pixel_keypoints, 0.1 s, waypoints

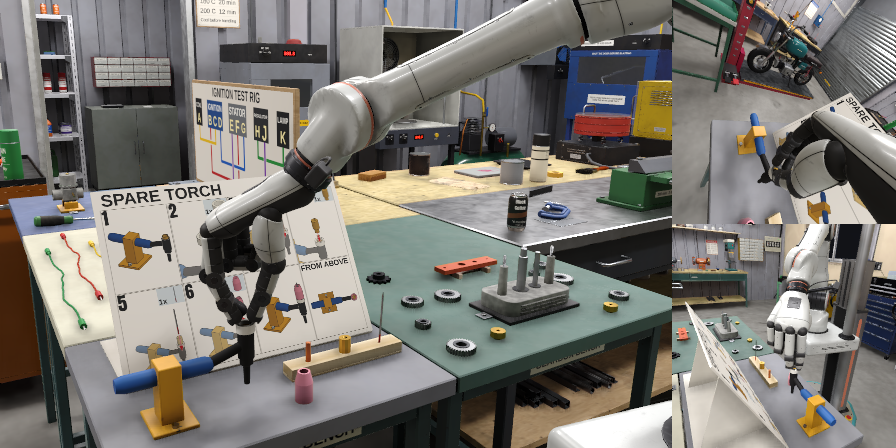R -122 112 833, -2 97 25, -98 -6 17, 3, tips 22 54 177, 34 78 178, 9 79 178, -14 57 94, -30 56 85. Base. Camera 459, 1 -97 -25

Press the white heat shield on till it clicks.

R407494500415624500403622500t500503500i500496500m500496500r500500500l500500500 B500500500
